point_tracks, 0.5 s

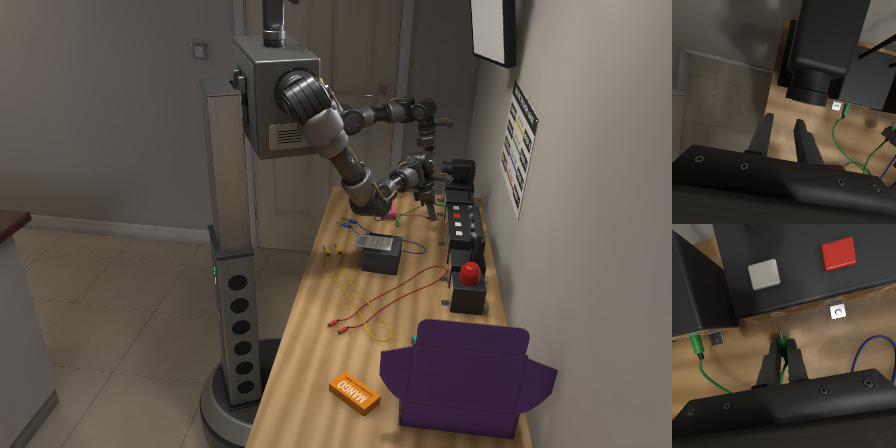R 339 -27 1944, 29 86 43, -14 48 -87, 11. L 370 -236 2127, 23 87 44, -13 48 -87, 30. Base. Camera 962, 2 -88 -48
0: (424.3, 184.9, 1.892)
1: (431.8, 213.3, 1.957)
2: (431.9, 217.4, 1.930)
10: (426.8, 131.9, 2.074)
11: (431.8, 163.8, 2.105)
12: (431.6, 158.9, 2.148)
base: (0.000, 0.000, 0.000)

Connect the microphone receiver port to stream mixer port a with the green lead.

0: (426.2, 185.8, 1.890)
1: (433.8, 214.9, 1.949)
2: (433.9, 217.6, 1.932)
10: (426.8, 131.9, 2.074)
11: (431.9, 163.9, 2.105)
12: (431.6, 158.9, 2.148)
